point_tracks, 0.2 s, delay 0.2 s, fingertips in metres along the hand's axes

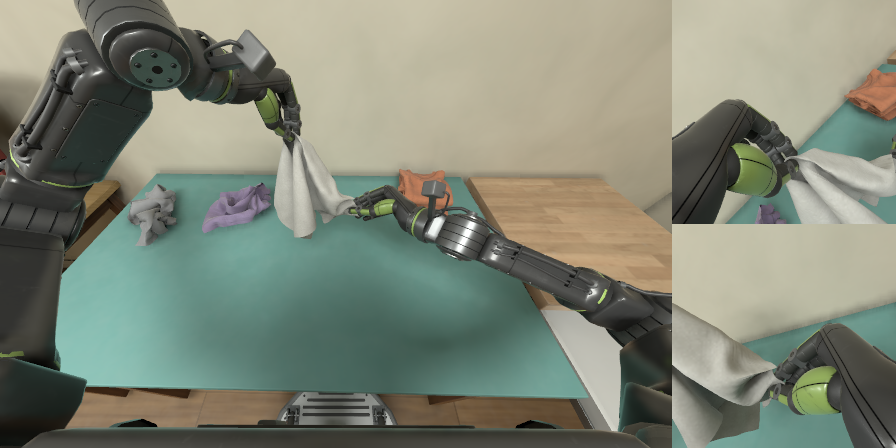R 43 -36 509, -89 16 43, 16 -77 62, 0, tips 16 41 125, 21 54 126, 4 47 125, -12 47 122, -27 49 109. L -82 -162 399, 20 45 87, -37 86 -36, 0, tips 18 -42 123, 21 -55 126, 4 -52 124, -13 -49 121, -27 -52 109. Base. Head 0 48. Camera 1370, 0 -67 -74
0: (408.5, 195.9, 0.458)
1: (353.6, 210.3, 0.503)
2: (354.6, 204.0, 0.515)
3 thumb: (0.016, 0.041, 0.125)
4 index: (0.021, 0.054, 0.126)
5 middle: (0.004, 0.047, 0.125)
6 ring: (-0.012, 0.047, 0.122)
7 little: (-0.027, 0.049, 0.109)
10: (254.8, 58.3, 0.294)
11: (286.7, 135.9, 0.395)
12: (291.7, 127.9, 0.402)
13 thumb: (0.018, -0.042, 0.123)
14 index: (0.021, -0.055, 0.126)
15 middle: (0.004, -0.052, 0.124)
16 ring: (-0.013, -0.049, 0.121)
17 little: (-0.027, -0.052, 0.109)
base: (0.000, 0.000, 0.000)
head: (0.002, 0.836)

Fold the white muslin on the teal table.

0: (417.8, 171.0, 0.431)
1: (363.9, 193.2, 0.496)
2: (364.3, 186.0, 0.505)
3 thumb: (0.017, 0.062, 0.117)
4 index: (0.020, 0.041, 0.121)
5 middle: (0.005, 0.042, 0.123)
6 ring: (-0.012, 0.048, 0.122)
7 little: (-0.027, 0.050, 0.109)
10: (251.3, 59.3, 0.303)
11: (283.4, 134.9, 0.404)
12: (288.3, 127.1, 0.411)
13 thumb: (0.017, -0.055, 0.118)
14 index: (0.021, -0.046, 0.122)
15 middle: (0.004, -0.050, 0.123)
head: (0.005, 0.835)
